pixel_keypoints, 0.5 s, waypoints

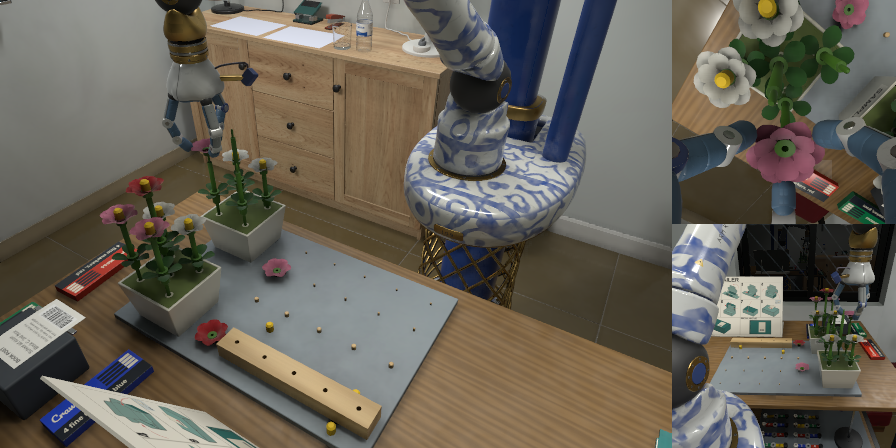R -229 -144 865, 1 80 60, -43 55 -72, 45, tips 0 -30 146, 26 16 146, -28 16 147. Base. Camera 1426, -1 -80 -60

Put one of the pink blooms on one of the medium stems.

R359286506379375499362393511t500503499i498499499m502499500 B500500500
